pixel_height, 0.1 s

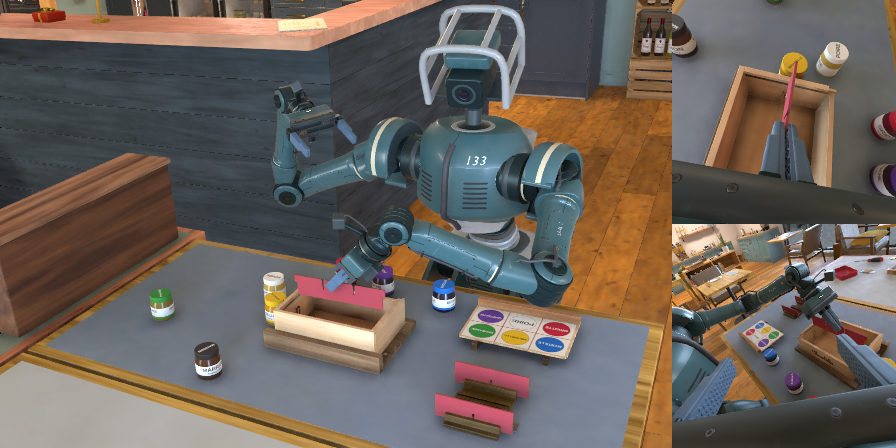R -43 510 1633, 46 33 -82, -88 7 -47, 110. L -44 717 1342, -61 73 31, 46 0 89, 2. Base. Camera 840, -2 40 92, 100 5 0

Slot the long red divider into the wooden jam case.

L333288111499500497499 B500500500
